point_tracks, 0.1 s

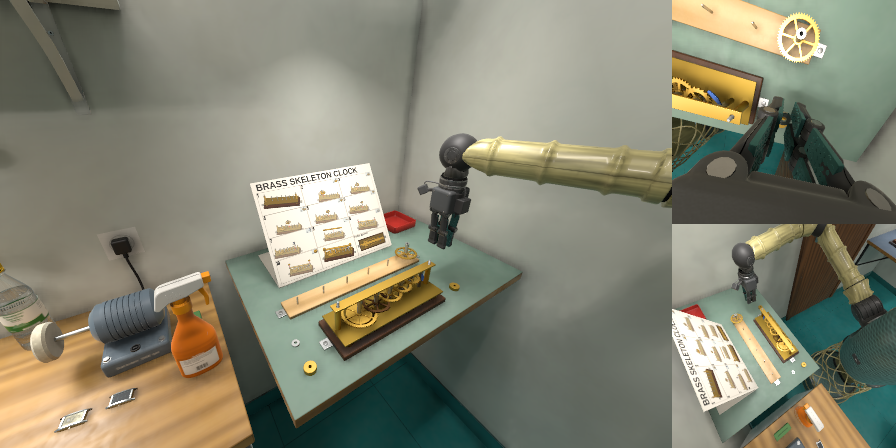R 286 40 718, -1 89 46, 85 -24 48, 13. Base. Camera 1349, 0 -89 -46
0: (448.5, 196.4, 0.664)
1: (435.5, 239.1, 0.711)
2: (443.5, 235.9, 0.726)
base: (0.000, 0.000, 0.000)

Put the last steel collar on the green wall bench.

0: (448.1, 202.5, 0.681)
1: (435.9, 243.5, 0.729)
2: (442.7, 240.7, 0.743)
